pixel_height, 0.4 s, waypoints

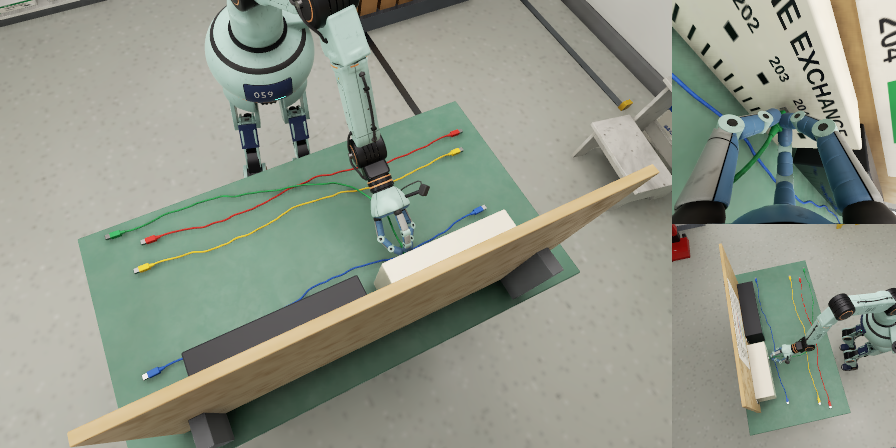R 206 931 370, 39 43 -82, -70 -45 -56, 3, tips 0 -13 146, 2 1 144, -12 9 145. Base. Camera 1018, 4 91 42, 100 -4 0

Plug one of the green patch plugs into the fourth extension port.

R407252085500500500507t499521487i483490486m523482482
